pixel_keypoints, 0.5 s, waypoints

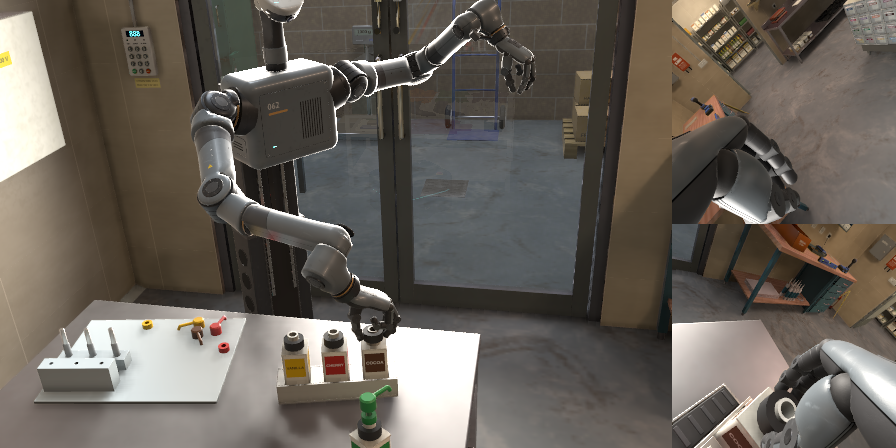R 82 236 1523, 7 89 44, 95 -19 24, 40, tips 16 17 124, 26 73 125, 6 73 125, -13 40 67. L 500 -377 1919, 7 90 44, -87 -16 46, 5, tips 17 -36 124, 24 -57 125, 6 -57 125, -13 -40 67. Base. Camera 1906, -7 -90 -43

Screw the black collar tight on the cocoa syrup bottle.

R534589500528655512544663489t503529492i499486496m500488495r500500495 L680230500672295501684296499t500500500i500500500m500500500r500500500 B500500500
